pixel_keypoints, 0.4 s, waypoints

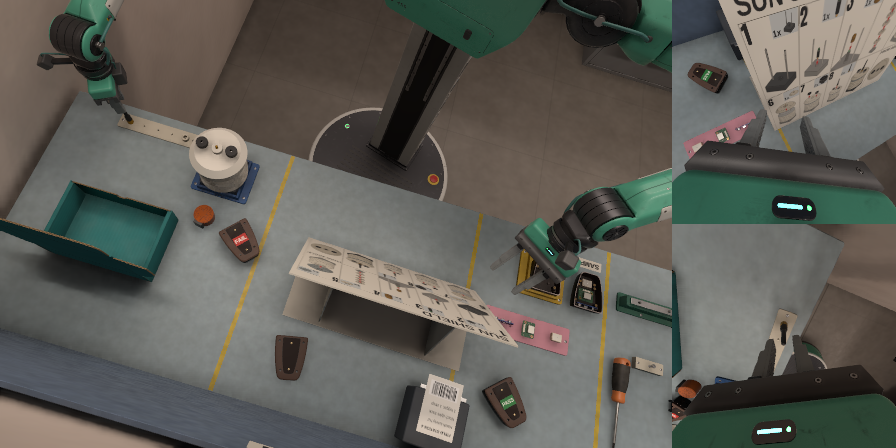R -505 -283 1035, -9 32 94, -25 -92 29, 26. L 340 104 880, -53 58 62, -62 -76 18, 50. Base. Camera 1030, 11 -32 -94

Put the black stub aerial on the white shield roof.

R272293558293350552291326551 L720527500657556500682597500 B500500500
